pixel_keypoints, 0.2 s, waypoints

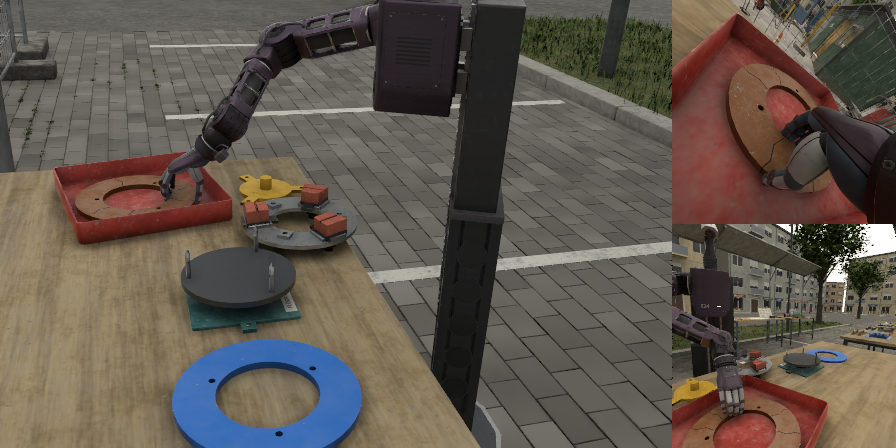R -342 -60 1593, -11 90 43, -99 -8 -7, 52, tips 12 7 105, 18 73 106, 3 72 106, -11 72 101, -23 68 92. Base. Camera 651, 4 -91 -42

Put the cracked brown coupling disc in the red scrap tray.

R348383501365461500329456500t500494499i500506500m500506500r500506501l500506500 B500500500
